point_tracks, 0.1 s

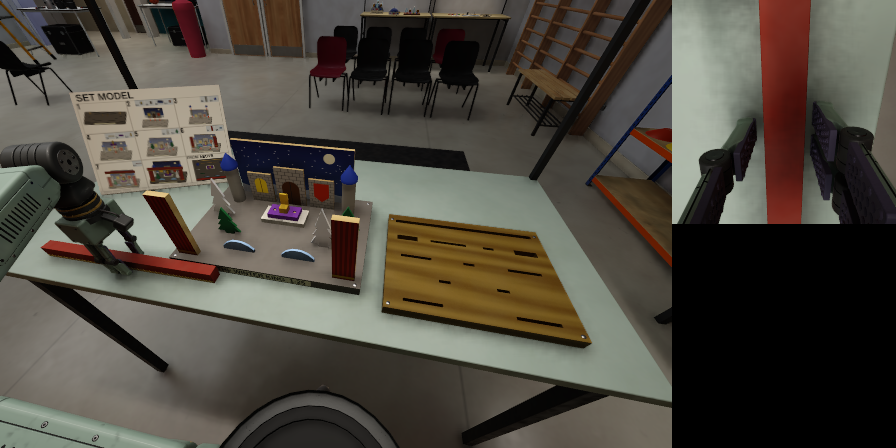R -481 80 596, 0 73 69, -18 68 -71, 41. Base. Camera 467, 0 -73 -69
0: (92.9, 219.3, 0.513)
1: (136.1, 247.8, 0.617)
2: (116.0, 268.2, 0.574)
base: (0.000, 0.000, 0.000)

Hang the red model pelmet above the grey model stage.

0: (93.8, 219.7, 0.515)
1: (136.7, 248.0, 0.619)
2: (116.7, 268.4, 0.576)
